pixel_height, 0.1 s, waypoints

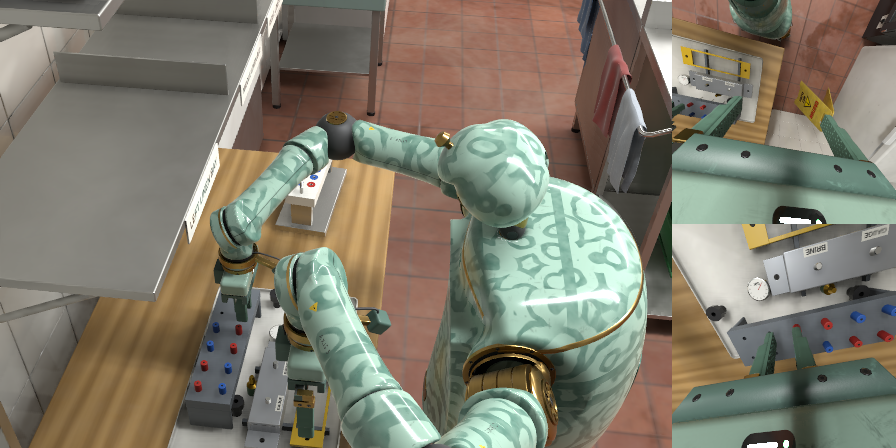R -156 1092 999, 0 100 0, -12 0 -99, 24. L -19 869 646, 0 100 -1, -11 -1 -99, 110. Base. Camera 1221, 1 66 75, 100 -2 0

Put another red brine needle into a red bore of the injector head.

R238318122500501500500 L311391352501500500500 B500500500
